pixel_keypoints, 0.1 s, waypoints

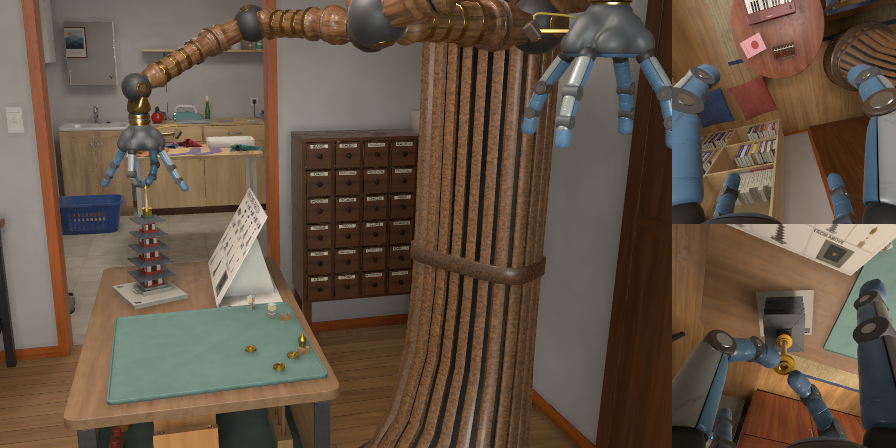R -557 -112 1948, 1 96 27, -20 27 -94, 21, tips 0 -20 163, 122 0 175, 0 20 163, -129 0 171. L 392 -141 1003, -1 97 25, -72 -18 67, 195, tips 0 110 179, 110 0 179, 0 -110 179, -110 0 179. Base. Camera 721, 1 -97 -25

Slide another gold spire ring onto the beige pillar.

R307387504312446499309449506t500506496i505500496m500491494r499500500 L766236500693350500833368500 B500500500
